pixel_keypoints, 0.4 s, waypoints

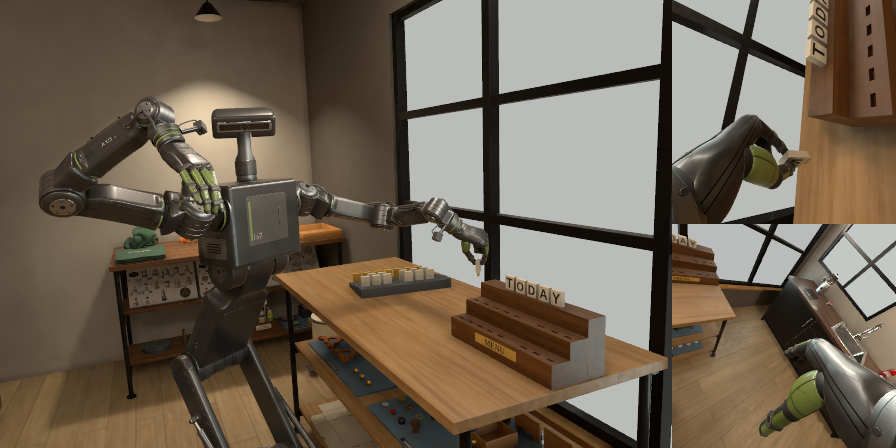R -283 -36 1015, 6 99 15, 79 5 -61, 96, tips 15 -12 123, 21 106 124, 4 106 125, -13 107 122, -28 104 102. L 457 120 1561, 30 81 51, -89 4 45, 1, tips 15 -34 124, 16 -56 125, 7 -45 63, -10 -43 56, -22 -41 51. Base. Camera 566, -6 -99 -15

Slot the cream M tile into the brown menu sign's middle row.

R358387497347473497382475497t500500500 L642512430637559436641558442t502486495i502513495m500500500r500501500l500500500 B500500500
